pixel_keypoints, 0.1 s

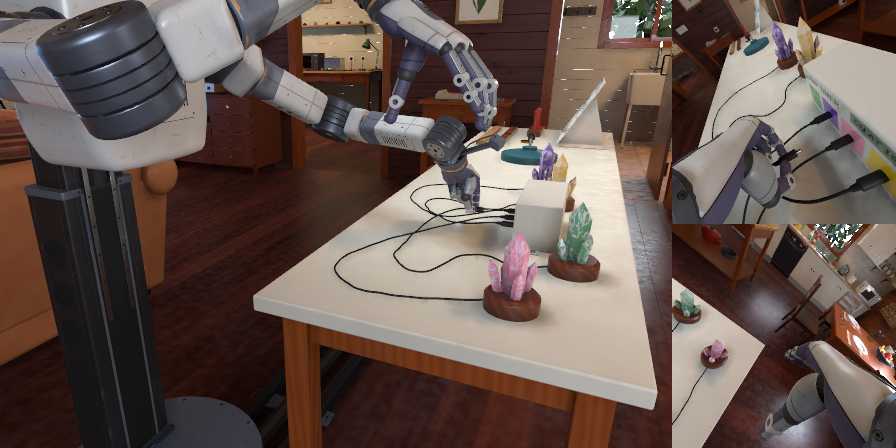R 124 -133 615, 1 94 33, 90 13 -42, 96, tips 15 -12 123, 21 106 124, 4 106 125, -13 107 122, -28 104 102. L 321 -25 1163, 20 95 24, -43 30 -85, 1, tips 18 -34 106, 19 -56 108, 7 -45 63, -10 -41 56, -22 -41 51. Base. Camera 396, -1 -94 -33

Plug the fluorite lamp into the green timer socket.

R604182500 L643401529648476530649473525t501490495i501509495m500500500r500499500l500500500 B500500500
